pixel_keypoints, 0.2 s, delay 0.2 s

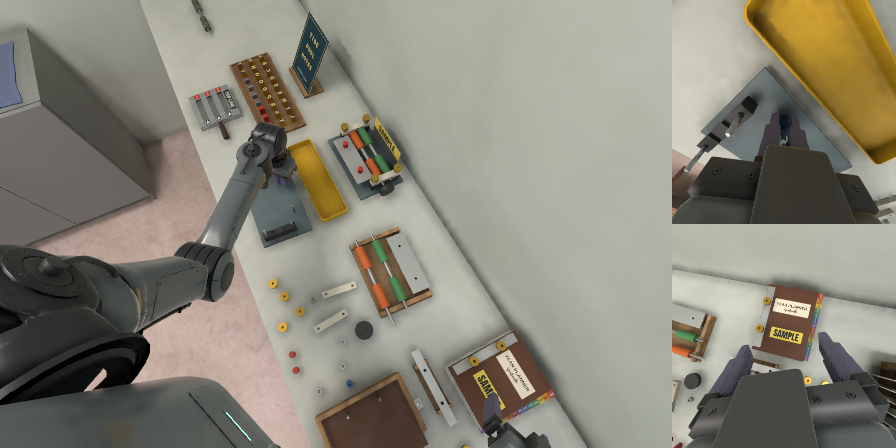R 337 372 606, 38 -10 92, 75 62 -24, 94. L -161 -131 981, 0 37 93, 87 45 -18, 15. Base. Head 42 69. Camera 902, 0 -36 -93

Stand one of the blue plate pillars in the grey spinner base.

R688864500 L439402501453439500440430502 B500500500
